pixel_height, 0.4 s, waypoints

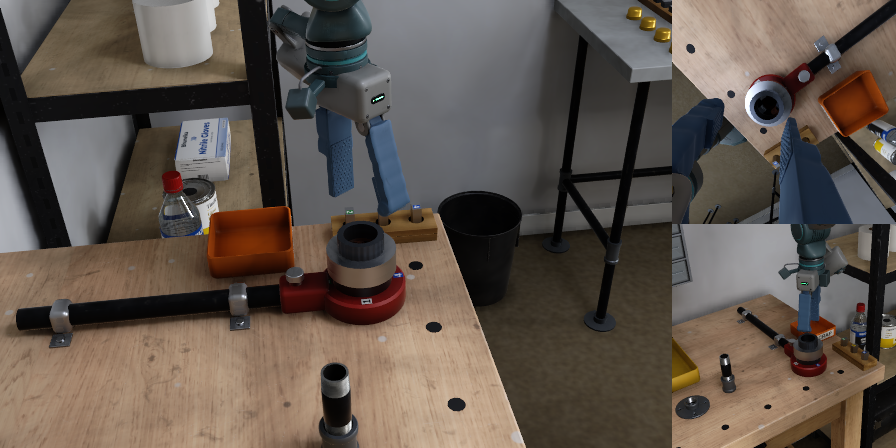R -13 446 751, 1 100 0, -66 1 75, 70. Camera 594, -3 55 83, 100 5 0

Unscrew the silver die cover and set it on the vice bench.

R342213109500500500495
